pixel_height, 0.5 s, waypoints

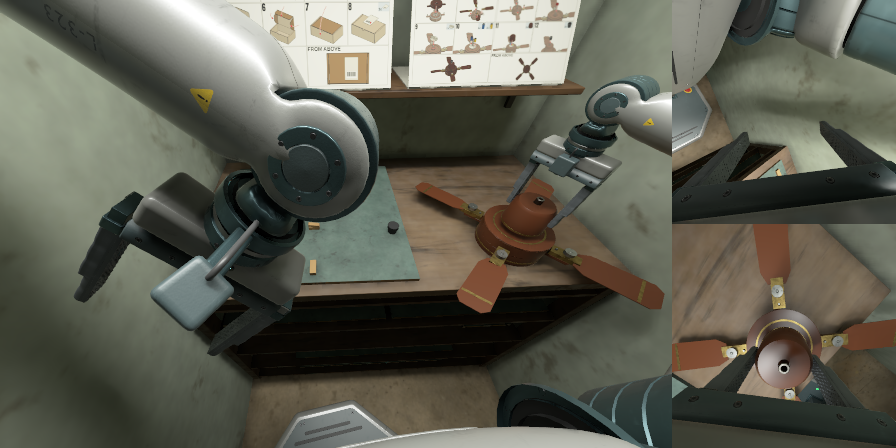R 491 422 446, 0 100 1, 52 1 -85, 94. L -190 264 109, -70 70 -12, -71 -68 16, 128. Base. Camera 554, 0 73 68, 100 0 0

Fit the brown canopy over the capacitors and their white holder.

R528212119500501500496 L161316290 B500500500
